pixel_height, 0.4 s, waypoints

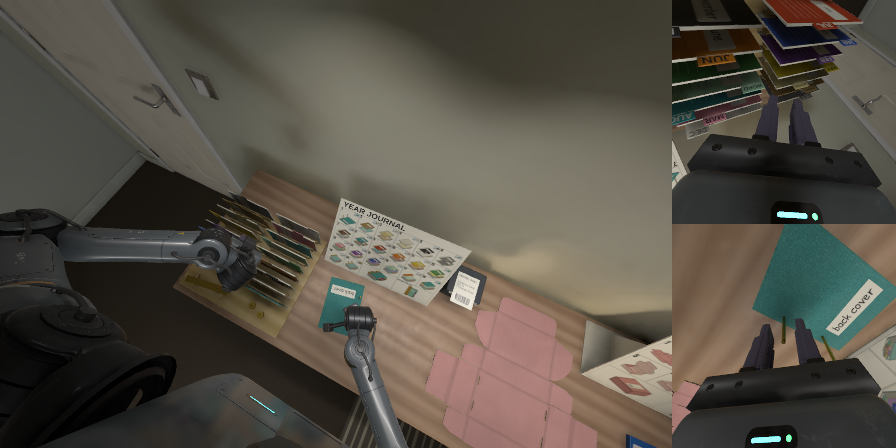R 62 923 10, 1 100 0, -40 1 92, 32. L -280 740 236, -24 77 59, -76 -53 38, 20. Base. Head 29 68. Camera 982, 0 93 37, 100 0 0

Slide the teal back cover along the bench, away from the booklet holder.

R353320054501500501500 L245241242 B500500500
